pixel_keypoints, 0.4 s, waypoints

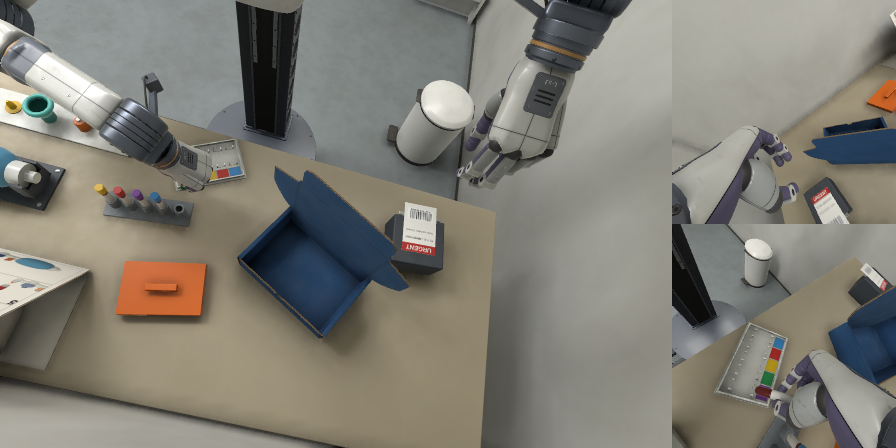R -318 -105 765, -54 19 82, 84 10 54, 2, tips 15 35 124, 16 58 126, 7 45 63, -10 43 56, -22 41 51. L 181 -88 490, -18 31 93, 20 -92 34, 30, tips 15 -24 124, 24 -69 125, 7 -70 125, -10 -40 66, -21 -39 60. Camera 1612, 18 -31 -93

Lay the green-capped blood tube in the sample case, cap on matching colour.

R357403520349412534356412527t501508498i501492498m500499500r500500500l501499500 L694317500t500500499i500501500m499500500r500500500l500500499
